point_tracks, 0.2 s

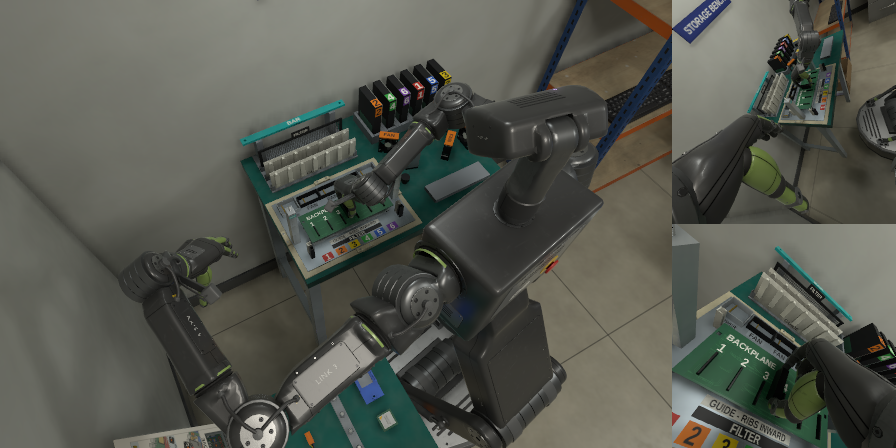R 27 -51 1328, 3 53 85, -46 -74 49, 29, tips 15 16 124, 15 76 125, 6 45 63, -10 42 56, -22 42 51. L -241 108 957, 4 53 85, -37 80 -48, 96, tips 15 12 123, 21 -106 124, 4 -106 125, -13 -107 122, -28 -104 102. Base. Camera 1136, -2 -53 -85
0: (344.1, 179.2, 1.227)
1: (348.7, 211.4, 1.316)
2: (340.6, 198.9, 1.340)
3: (0.015, 0.016, 0.124)
4: (0.015, 0.076, 0.125)
5: (0.006, 0.045, 0.063)
6: (-0.010, 0.042, 0.056)
7: (-0.022, 0.042, 0.051)
10: (200.5, 247.4, 0.855)
11: (202.9, 300.5, 0.930)
12: (230.7, 252.2, 0.985)
13: (0.015, 0.012, 0.123)
14: (0.021, -0.106, 0.124)
15: (0.004, -0.106, 0.125)
16: (-0.013, -0.107, 0.122)
17: (-0.028, -0.104, 0.102)
base: (0.000, 0.000, 0.000)

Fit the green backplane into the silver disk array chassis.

0: (344.0, 180.9, 1.232)
1: (347.3, 210.8, 1.326)
2: (341.8, 202.3, 1.342)
3: (0.016, 0.038, 0.120)
4: (0.017, 0.054, 0.120)
6: (-0.011, 0.042, 0.056)
10: (200.5, 247.4, 0.855)
11: (202.9, 300.6, 0.930)
12: (230.7, 252.2, 0.985)
